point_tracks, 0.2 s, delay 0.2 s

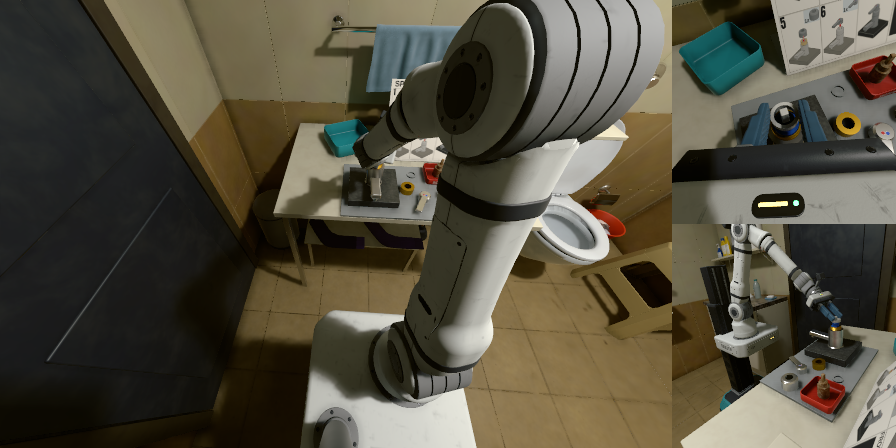R 139 -233 732, 26 -28 93, 95 26 -18, 33. Base. Camera 622, 0 -60 -80
0: (374.0, 150.9, 0.621)
1: (369.5, 150.0, 0.737)
2: (385.5, 153.3, 0.727)
base: (0.000, 0.000, 0.000)

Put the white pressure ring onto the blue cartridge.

0: (374.0, 153.4, 0.626)
1: (374.4, 153.2, 0.739)
2: (380.5, 154.4, 0.735)
